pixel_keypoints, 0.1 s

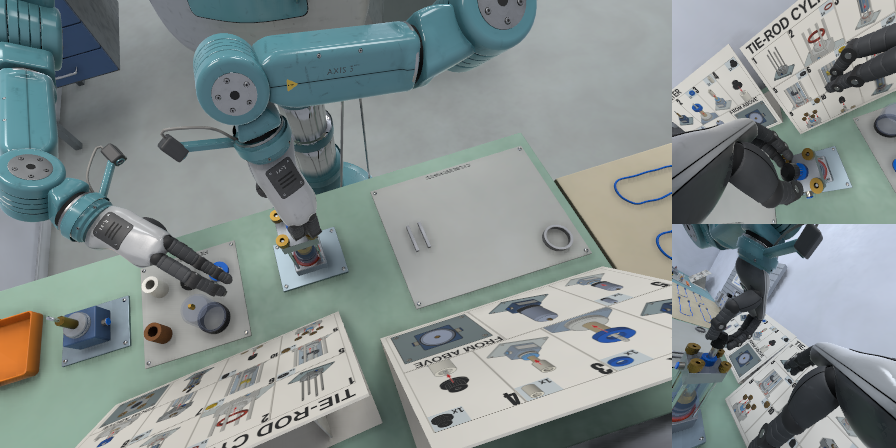R -187 58 512, 55 46 70, 67 27 -69, 96, tips 15 -12 123, 21 106 124, 4 106 125. L -72 -17 535, -13 18 98, -64 -77 5, 31, tips 15 -24 124, 24 -70 125, 6 -70 125. Base. Camera 669, -10 -43 -90

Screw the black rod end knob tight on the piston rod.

R285503500t500500500i500500500m500500500 L450449501439461501463503500t500501500i500500500m500499500 B500500500
